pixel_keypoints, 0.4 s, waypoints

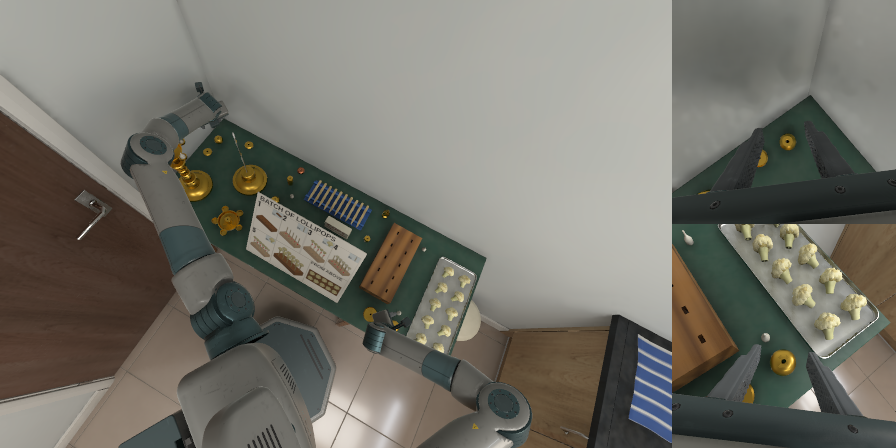R 220 369 1119, 40 16 90, 31 90 -30, 68. L -513 -418 1264, -34 -11 93, 84 -49 25, 60. Base. Camera 1227, 9 -34 -94

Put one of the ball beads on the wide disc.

R551657500 L383367594391368585375379586 B500500500
